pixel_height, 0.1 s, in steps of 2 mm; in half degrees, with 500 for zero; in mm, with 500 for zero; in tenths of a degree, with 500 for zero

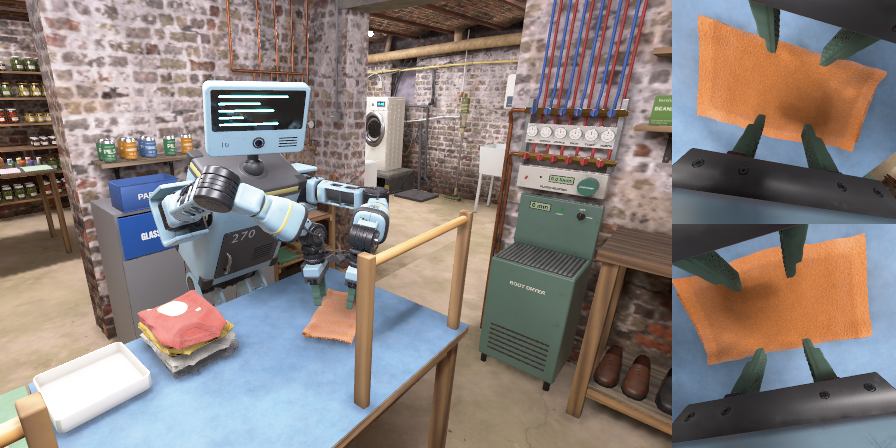R -44 599 1069, 12 99 -3, -22 0 -97, 51. L 51 598 1050, -13 99 2, 22 1 98, 51. Base. Camera 1478, 0 32 95, 100 -1 0

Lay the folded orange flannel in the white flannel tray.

R320296440500500500500 L350299440500500500500 B500500500
